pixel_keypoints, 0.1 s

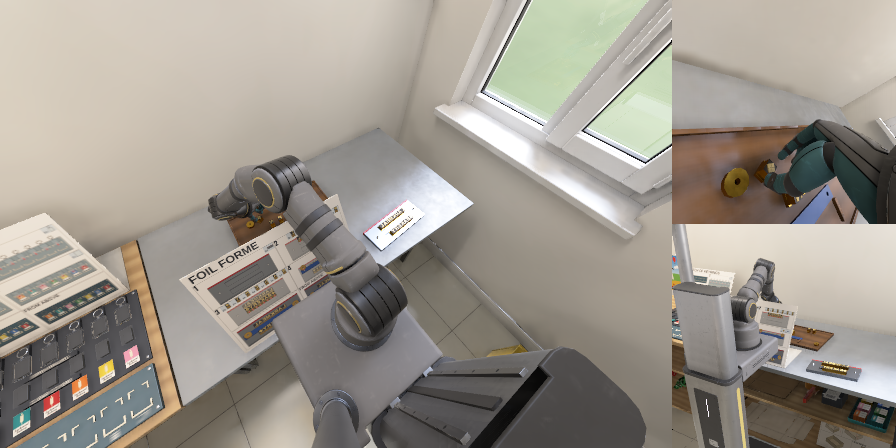R -286 -32 875, 0 54 84, 38 -78 50, 14, tips 12 21 105, 12 58 106, 5 36 62. Base. Head -34 58. Camera 767, 0 -54 -84

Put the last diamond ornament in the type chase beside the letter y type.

R413459517419496512426482518t500500500i500500500m500500500
